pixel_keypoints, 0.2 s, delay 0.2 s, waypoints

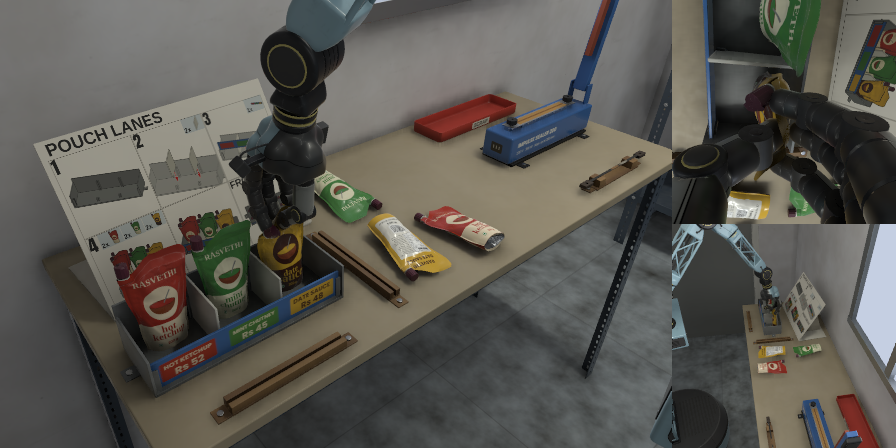R -87 -16 887, -17 70 69, -66 -60 45, 0, tips 0 -9 176, 30 -3 175, 0 15 181, -30 -3 175. Base. Camera 642, 0 -83 -56

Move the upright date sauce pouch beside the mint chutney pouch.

R453393501449490499439476501t500492499i500516503m500501497r500516502 B500500500
